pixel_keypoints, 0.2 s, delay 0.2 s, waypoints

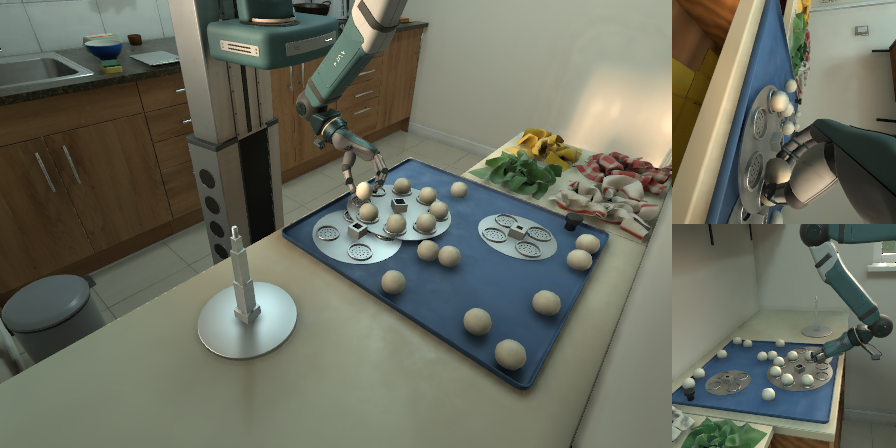R 65 -84 870, 4 98 -21, 100 -5 -3, 33, tips 14 22 124, 21 71 125, 4 70 125. Base. Camera 494, 3 -81 -59

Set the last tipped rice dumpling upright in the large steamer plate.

R522382515518452509534451510t500503500i500497500m500499500 B500500500
